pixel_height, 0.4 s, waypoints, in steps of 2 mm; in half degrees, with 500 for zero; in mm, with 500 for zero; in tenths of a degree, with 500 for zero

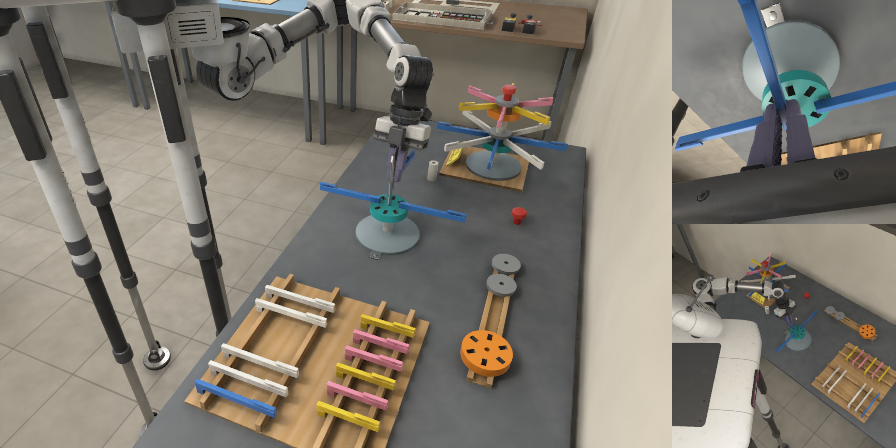R 127 602 960, -14 96 -25, 89 1 -46, 7. Base. Camera 1538, 0 61 79, 100 1 0

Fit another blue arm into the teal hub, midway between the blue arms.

R395179461500491499493 B500500500
